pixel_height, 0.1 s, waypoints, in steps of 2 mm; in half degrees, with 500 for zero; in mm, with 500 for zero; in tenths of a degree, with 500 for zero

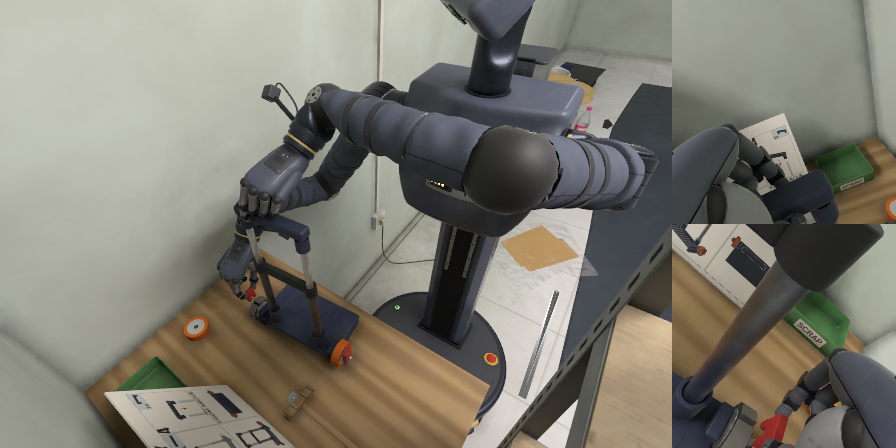R -259 708 541, 1 100 1, -54 1 -84, 8, tips 15 31 124, 15 63 125, 6 45 63, -10 43 56, -22 42 51. L -170 413 488, -37 93 3, 54 19 82, 9, tips 17 -32 123, 15 -66 125, 6 -45 63, -10 -43 56, -22 -42 51. Base. Camera 1545, -4 68 73, 100 6 0

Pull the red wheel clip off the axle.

R247290418500501500492t505539480i508460478m500500500r500500500l501499500 L255216560501501498491t504463481i509543476m500500500r500500500l500500500
